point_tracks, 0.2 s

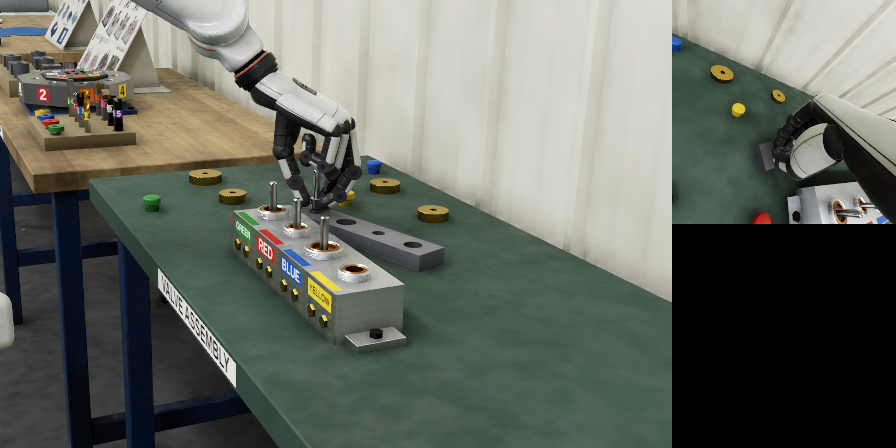R -30 -43 1345, 0 95 31, 100 -1 2, 9, tips 22 49 176, 34 79 178, 9 81 177, -14 60 80, -31 59 73. Base. Camera 1275, 3 -95 -31
0: (314.0, 114.1, 1.308)
1: (305.0, 194.1, 1.345)
2: (324.8, 193.9, 1.346)
3: (0.022, 0.049, 0.176)
4: (0.034, 0.079, 0.178)
5: (0.009, 0.081, 0.177)
6: (-0.014, 0.060, 0.080)
7: (-0.031, 0.059, 0.073)
base: (0.000, 0.000, 0.000)

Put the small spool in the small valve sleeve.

0: (314.0, 106.1, 1.305)
1: (308.2, 186.4, 1.342)
2: (321.7, 186.3, 1.342)
3: (0.023, 0.063, 0.171)
4: (0.032, 0.073, 0.175)
5: (0.008, 0.074, 0.174)
6: (-0.015, 0.061, 0.079)
7: (-0.030, 0.059, 0.073)
